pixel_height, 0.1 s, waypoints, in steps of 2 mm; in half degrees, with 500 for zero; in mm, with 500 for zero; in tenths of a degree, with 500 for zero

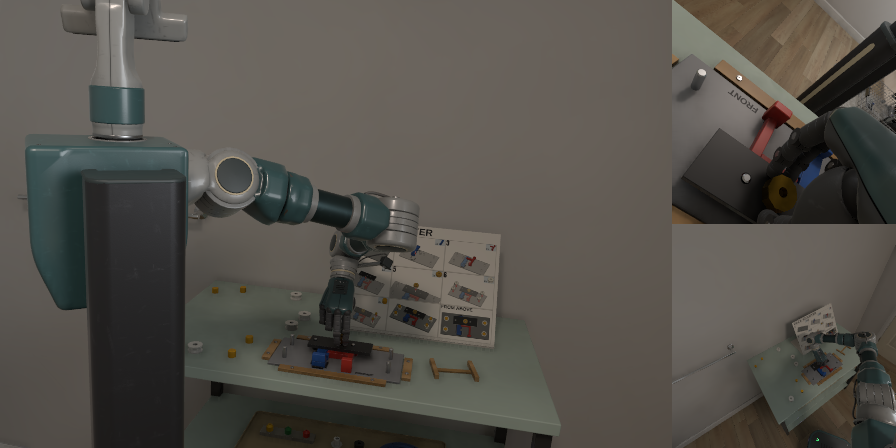R 53 572 1236, 1 100 0, -15 0 -99, 27, tips 15 20 124, 24 61 125, 6 64 126, -10 40 66, -22 40 59. Base. Camera 1478, 2 23 97, 100 -7 0

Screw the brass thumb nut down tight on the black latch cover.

R341337453500528500498t501502500i500497500m500498499r500500500l500500500 B500500500
